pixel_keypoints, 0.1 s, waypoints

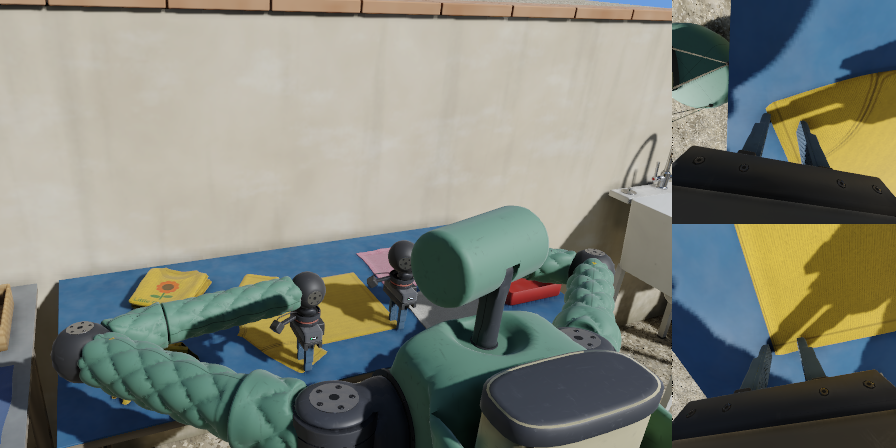R 174 278 1632, -6 91 41, -39 -40 83, 36. L -80 347 1446, -5 91 41, -39 -40 83, 38. Base. Camera 1736, 5 -91 -41

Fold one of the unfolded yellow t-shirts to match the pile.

R563589500564651500554636500 L468644500464692500472713501 B500500500
